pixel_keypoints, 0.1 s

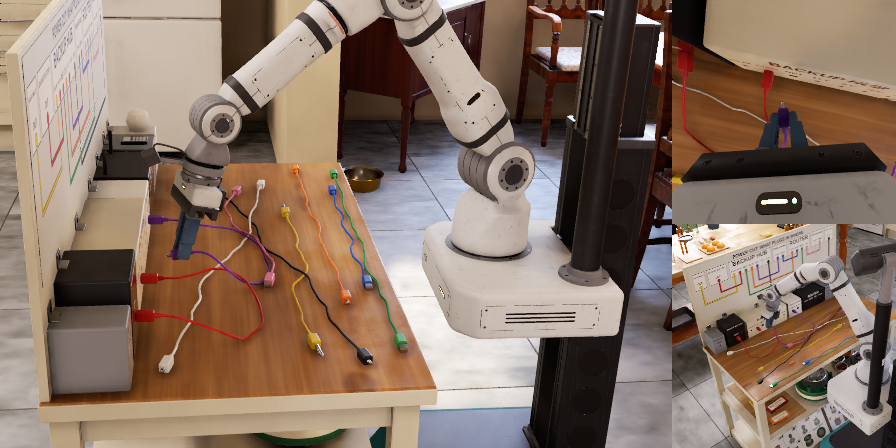R -253 42 1575, -27 93 25, -41 -35 84, 14. Base. Camera 1471, 3 -93 -37

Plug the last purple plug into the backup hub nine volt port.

R359425521342528525341519522
